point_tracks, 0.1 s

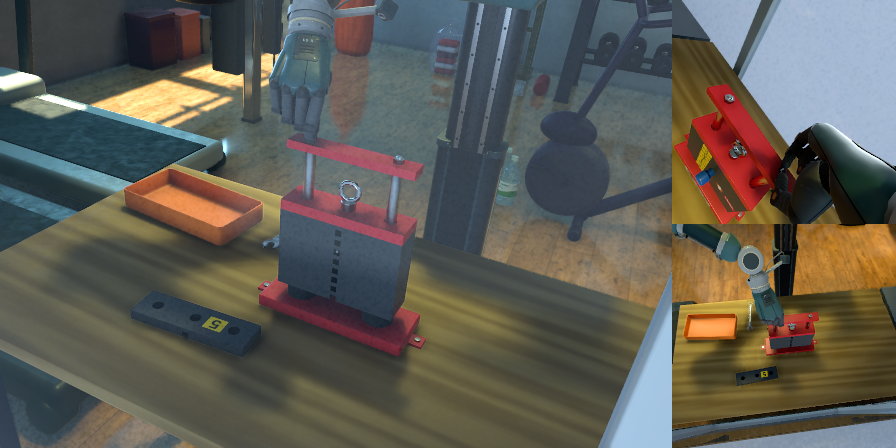R -37 -117 841, -9 87 49, -7 49 -87, 2, tips 19 34 107, 19 57 108, 6 45 63, -10 43 56, -22 42 51. Base. Camera 1395, 7 -87 -49
0: (314.7, 51.7, 0.782)
1: (309.5, 135.9, 0.851)
2: (307.8, 141.8, 0.831)
3: (0.019, 0.034, 0.107)
4: (0.019, 0.057, 0.108)
5: (0.006, 0.045, 0.063)
6: (-0.010, 0.043, 0.056)
7: (-0.022, 0.042, 0.051)
base: (0.000, 0.000, 0.000)

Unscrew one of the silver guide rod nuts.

0: (314.3, 53.2, 0.785)
1: (310.3, 137.2, 0.853)
2: (307.6, 142.5, 0.835)
3: (0.019, 0.035, 0.106)
4: (0.019, 0.056, 0.108)
5: (0.007, 0.045, 0.062)
6: (-0.010, 0.044, 0.056)
